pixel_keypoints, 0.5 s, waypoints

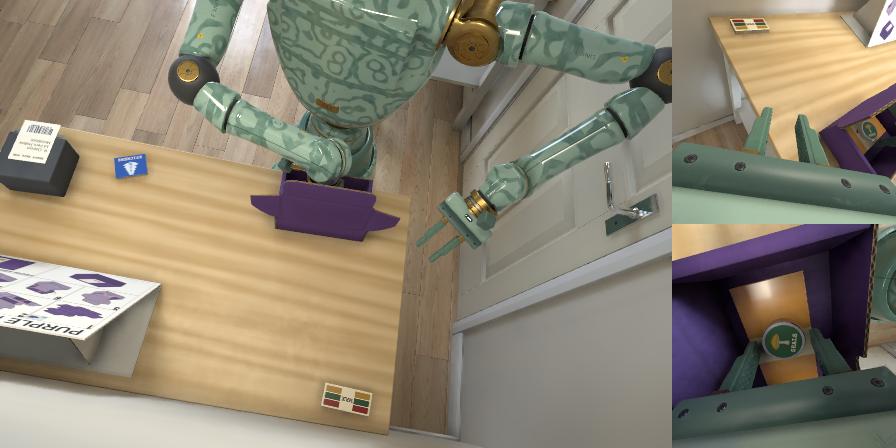R -41 -44 1011, -12 37 92, 10 -92 38, 62. L 191 53 897, -70 64 32, -65 -76 9, 30. Base. Camera 948, 13 -38 -92

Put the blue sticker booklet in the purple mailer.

R477386417472456423476407428 L636481500 B500500500
